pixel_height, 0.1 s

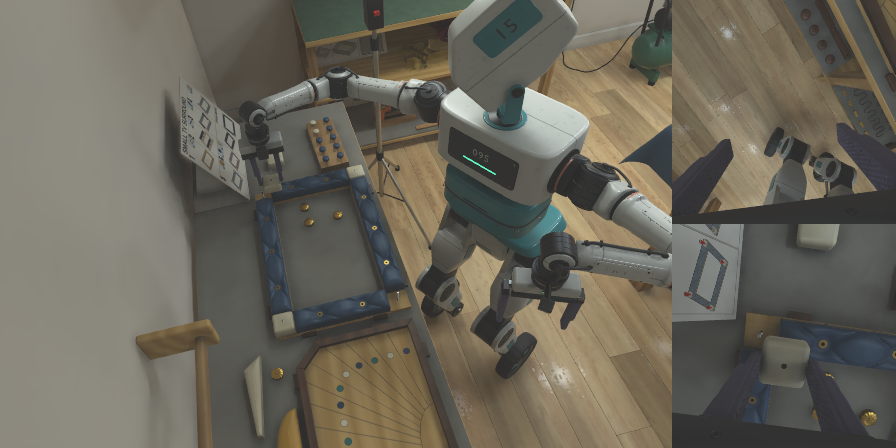R -327 1130 1154, 0 100 -1, 98 0 21, 56. L 342 1065 573, 0 100 0, -98 0 20, 128. Base. Camera 1242, -8 76 64, 99 10 0

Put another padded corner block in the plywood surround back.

R264178109500500500490 L531318177 B500500500
